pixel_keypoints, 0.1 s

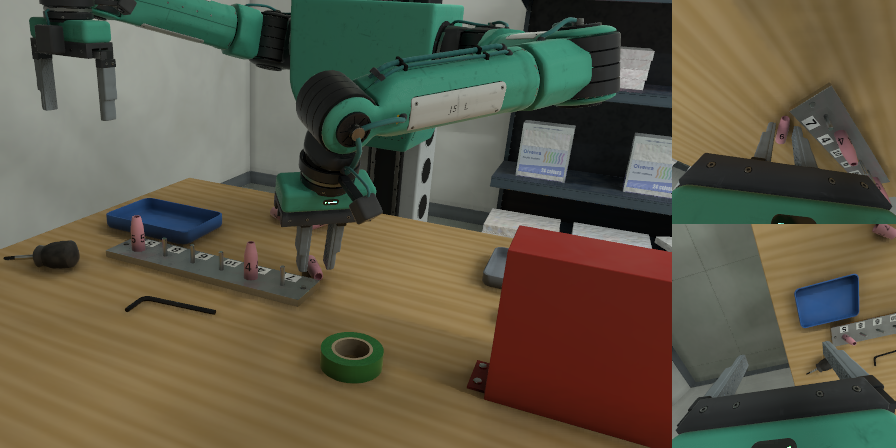R -376 -171 871, -5 94 35, 89 20 -42, 110. L -26 45 766, -13 79 60, -96 6 -29, 25. Camera 1137, 5 -94 -35

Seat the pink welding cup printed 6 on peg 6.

R234194500213316500275332500 L489447507462565506496560505
